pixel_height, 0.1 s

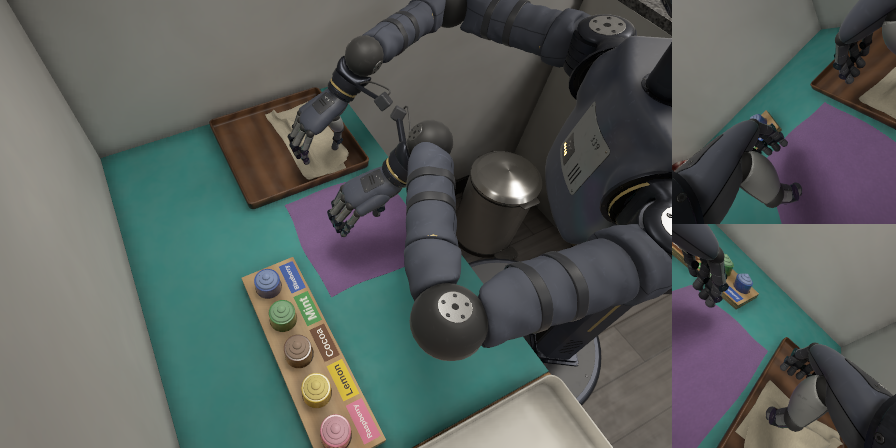R -31 745 713, -2 100 2, -86 -1 -51, 58, tips 15 10 124, 21 83 126, 4 83 125, -13 84 121, -27 85 110. L 47 745 543, -2 100 2, 97 1 23, 58, tips 15 -10 124, 21 -83 125, 4 -84 126, -13 -84 122, -28 -87 110. Base. Camera 837, 0 82 57, 100 0 0

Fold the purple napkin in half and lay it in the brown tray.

R332166085498496499507t500497500i500503500m500503500r501503500l500503500 L371233085498498499507t500503500i500497500m500497500r500498500l500498500
